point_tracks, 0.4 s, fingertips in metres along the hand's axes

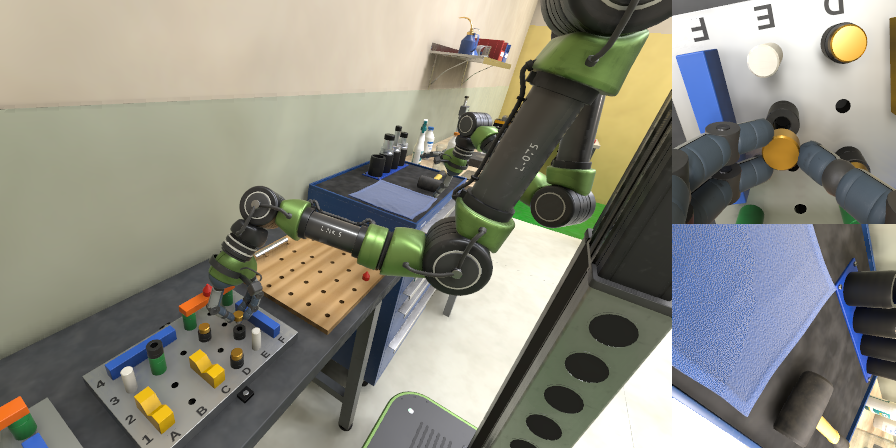R 342 -177 1150, -40 24 88, -20 -97 17, 126, tips 0 -75 146, 12 74 147, -12 74 147. L -204 183 663, -9 87 49, -76 26 -60, 12, tips 0 16 145, 12 -14 147, -12 -13 146. Base. Camera 1439, 11 -88 -47
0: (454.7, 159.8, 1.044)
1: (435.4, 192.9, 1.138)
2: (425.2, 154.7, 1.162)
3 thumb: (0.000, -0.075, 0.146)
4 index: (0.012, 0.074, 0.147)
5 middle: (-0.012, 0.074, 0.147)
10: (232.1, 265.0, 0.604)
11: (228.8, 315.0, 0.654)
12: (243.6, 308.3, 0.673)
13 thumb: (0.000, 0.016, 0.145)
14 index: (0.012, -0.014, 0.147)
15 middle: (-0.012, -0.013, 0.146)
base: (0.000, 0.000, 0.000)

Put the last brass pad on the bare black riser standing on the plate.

0: (454.7, 159.8, 1.044)
1: (435.4, 192.9, 1.138)
2: (425.1, 154.7, 1.162)
10: (232.6, 267.7, 0.608)
11: (232.1, 315.8, 0.661)
12: (241.1, 311.7, 0.673)
13 thumb: (0.000, 0.007, 0.142)
14 index: (0.012, -0.007, 0.144)
15 middle: (-0.012, -0.007, 0.144)
